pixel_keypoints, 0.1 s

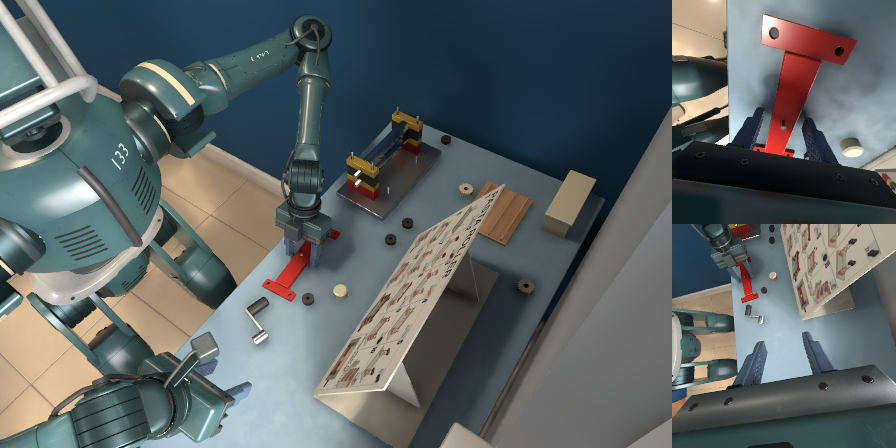R -150 211 697, 33 8 94, 84 43 -33, 50. L -74 69 1125, -7 76 64, 85 38 -36, 54. Base. Camera 950, -7 -60 -80

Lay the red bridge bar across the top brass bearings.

R334761500 L467482500473551505458539495
